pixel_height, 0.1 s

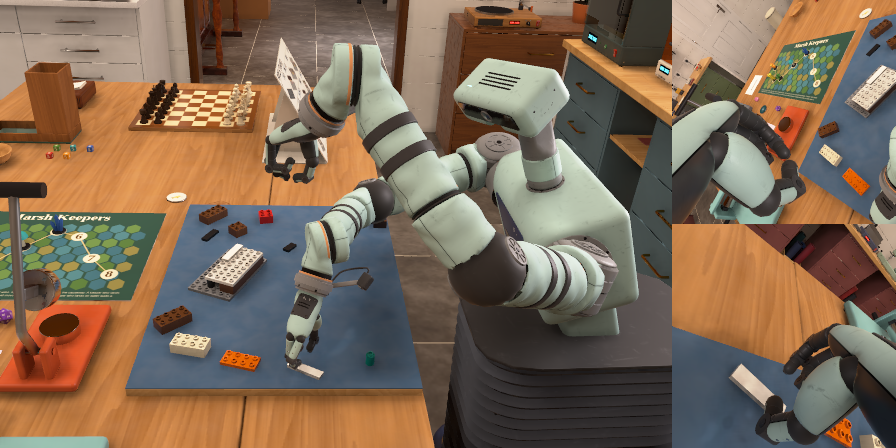R -31 730 817, 0 100 0, -47 0 -88, 15, tips 14 20 90, 14 59 92, 5 37 62. L -53 407 830, 0 100 0, 92 0 -40, 0, tips 15 -30 90, 15 -48 92, 5 -37 62. Base. Camera 775, 2 50 87, 100 -3 0

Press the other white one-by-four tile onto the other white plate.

R303361037500500500499t500500500m500500501 L290182368500500500500t500500500i500500499m500500500 B500500500
